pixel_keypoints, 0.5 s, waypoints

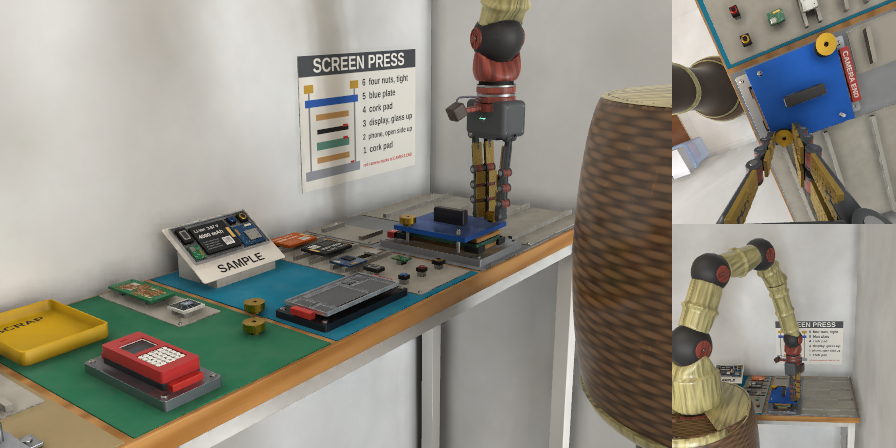R 266 -31 1285, 3 97 25, -51 -20 84, 26. Base. Camera 366, -2 -97 -25

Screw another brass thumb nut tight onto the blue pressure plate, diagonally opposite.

R656367500652473509657470492 B500500500
